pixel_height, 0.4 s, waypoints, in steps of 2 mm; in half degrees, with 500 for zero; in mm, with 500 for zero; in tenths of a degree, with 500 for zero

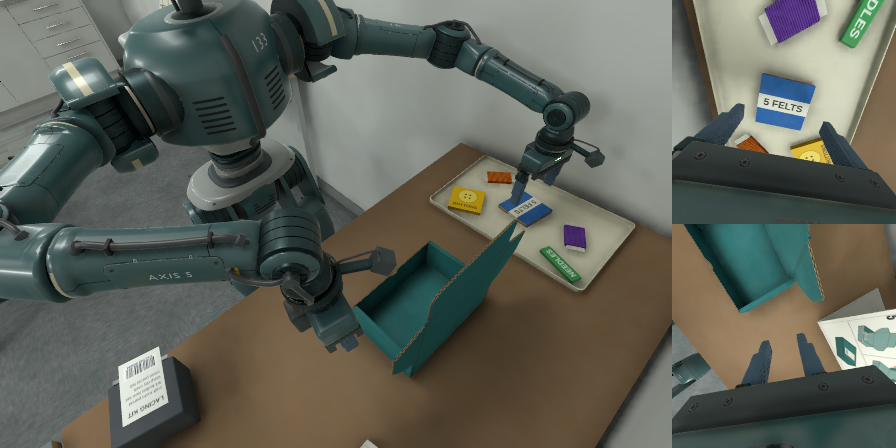R -41 463 211, 16 99 3, 43 -4 -90, 36. L 412 605 606, 1 100 0, -87 0 -50, 105. Base. Camera 1459, -8 74 66, 99 11 0

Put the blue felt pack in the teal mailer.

R342328498 L526205399 B500500500
